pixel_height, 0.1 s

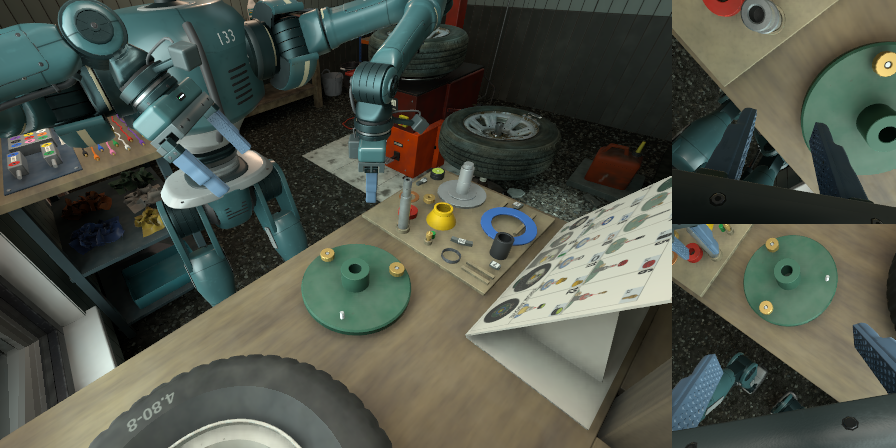R -173 236 418, 54 84 -2, -5 1 -100, 110. L 53 377 538, 0 100 0, -14 0 -99, 46. Base. Camera 526, -4 66 75, 100 6 0

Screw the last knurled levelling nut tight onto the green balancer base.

R230163291 L382175166500448499500 B500500500
